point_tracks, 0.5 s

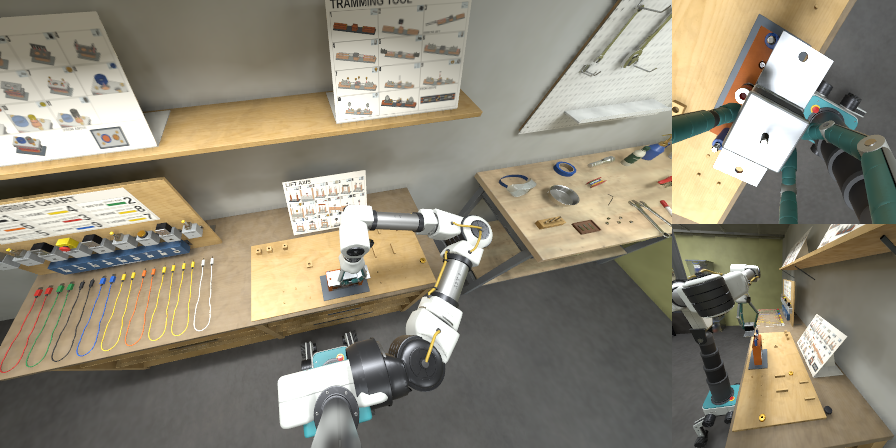R 51 200 838, 1 55 84, 19 82 -54, 41, tips 0 -49 200, 11 12 203, -11 12 203. Base. Camera 1076, 0 -54 -84
0: (350.1, 264.0, 0.738)
1: (346.7, 268.9, 0.855)
2: (350.4, 284.5, 0.822)
3: (0.000, -0.049, 0.200)
4: (0.011, 0.012, 0.203)
5: (-0.011, 0.012, 0.203)
base: (0.000, 0.000, 0.000)

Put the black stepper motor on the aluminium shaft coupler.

0: (347.3, 254.5, 0.758)
1: (344.9, 262.4, 0.871)
2: (347.5, 273.7, 0.846)
3: (0.000, -0.025, 0.197)
4: (0.008, -0.002, 0.200)
5: (-0.007, -0.002, 0.201)
